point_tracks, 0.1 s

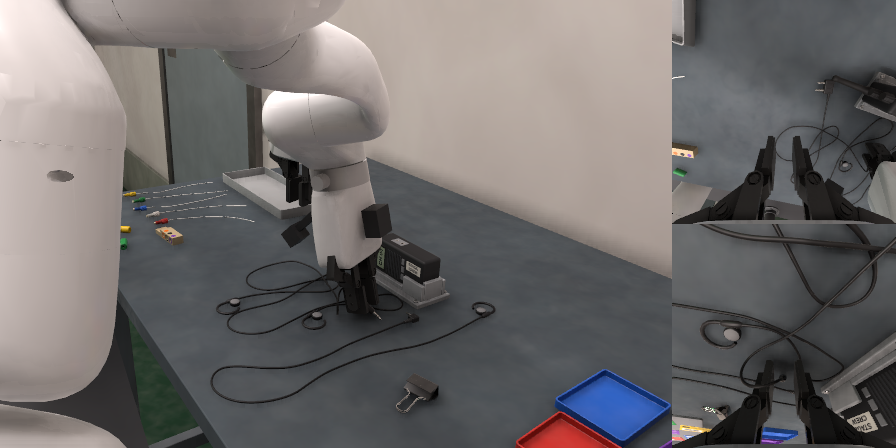R 33 91 801, 18 95 24, 53 -30 79, 22. L -56 -58 930, -3 93 37, 80 25 -55, 18. Camera 417, 3 -93 -37
0: (344.3, 205.4, 0.772)
1: (351.7, 296.4, 0.784)
2: (367.0, 284.5, 0.817)
10: (299.9, 110.6, 0.885)
11: (308.8, 189.1, 0.920)
12: (290.3, 184.0, 0.940)

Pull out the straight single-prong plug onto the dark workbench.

0: (356.0, 182.5, 0.753)
1: (357.6, 276.3, 0.766)
2: (375.7, 265.9, 0.797)
10: (299.8, 110.6, 0.885)
11: (308.7, 189.1, 0.920)
12: (290.2, 184.0, 0.940)
